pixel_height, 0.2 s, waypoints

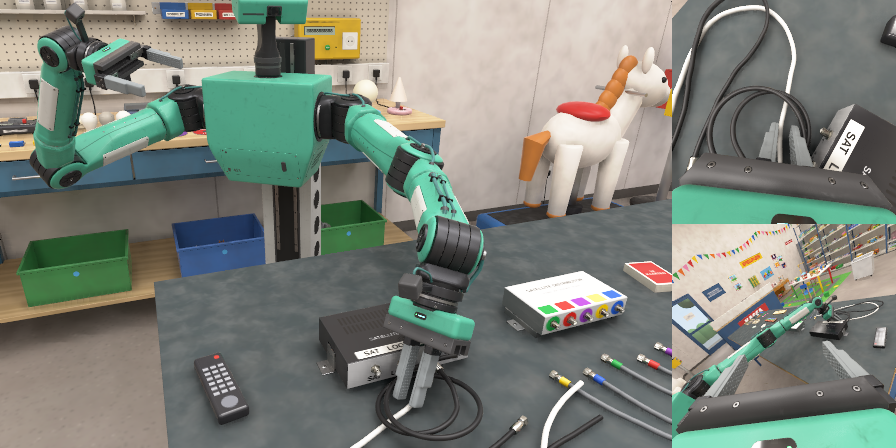R -331 114 956, 94 19 -29, -34 31 -89, 110. L 105 474 523, -26 87 -42, -69 13 71, 17. Camera 492, 1 40 92, 100 -1 0

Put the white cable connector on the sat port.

R157075377500500500500 L415389014507493502500
